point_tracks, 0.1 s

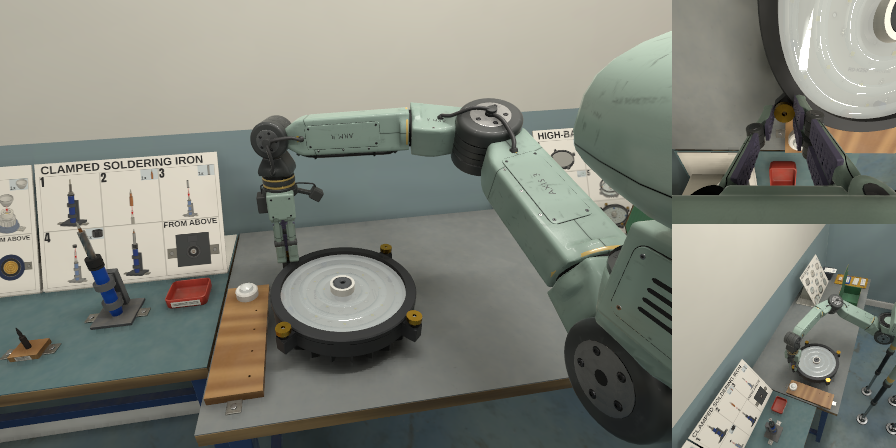R -106 56 737, 4 88 47, 14 46 -88, 24. Base. Camera 493, -4 -88 -47
0: (280.2, 198.5, 0.680)
1: (286.3, 243.7, 0.756)
2: (286.6, 254.4, 0.718)
base: (0.000, 0.000, 0.000)

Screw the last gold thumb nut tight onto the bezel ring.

0: (280.2, 197.6, 0.679)
1: (286.1, 241.2, 0.762)
2: (286.5, 255.5, 0.710)
